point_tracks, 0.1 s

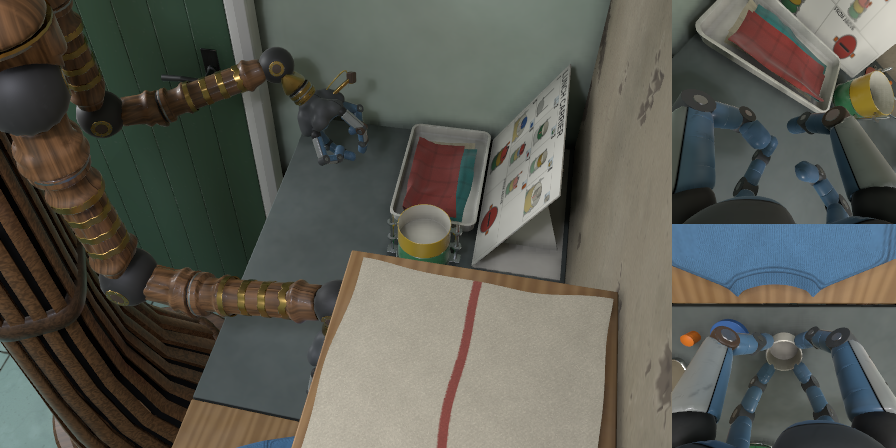R 22 319 1457, 6 66 75, -51 -62 59, 48, tips 0 -34 178, 34 0 178, 1 33 178, -34 0 178. L 51 -176 1811, 66 66 35, 60 -19 -77, 27, tips 0 20 171, 34 0 132, 0 -27 179, -34 0 132. Base. Camera 2155, -6 -66 -75
0: (342.8, 354.5, 1.367)
1: (355.5, 400.3, 1.437)
2: (337.3, 374.0, 1.477)
3: (0.000, -0.034, 0.178)
4: (0.034, 0.000, 0.178)
5: (0.001, 0.033, 0.178)
6: (-0.034, 0.000, 0.178)
10: (322.9, 114.8, 1.769)
11: (362.3, 147.5, 1.793)
12: (350.1, 152.7, 1.829)
13: (0.000, 0.020, 0.171)
14: (0.034, 0.000, 0.132)
15: (0.000, -0.027, 0.179)
16: (-0.034, 0.000, 0.132)
base: (0.000, 0.000, 0.000)

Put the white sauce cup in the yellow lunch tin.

0: (342.5, 349.7, 1.356)
1: (353.2, 393.1, 1.430)
2: (338.9, 372.5, 1.461)
3: (0.000, -0.027, 0.175)
4: (0.022, 0.000, 0.173)
5: (0.000, 0.022, 0.173)
6: (-0.022, 0.000, 0.173)
10: (322.9, 114.8, 1.769)
11: (362.3, 147.5, 1.792)
12: (349.9, 152.8, 1.829)
13: (0.000, 0.020, 0.172)
15: (0.000, -0.027, 0.180)
16: (-0.035, 0.000, 0.132)
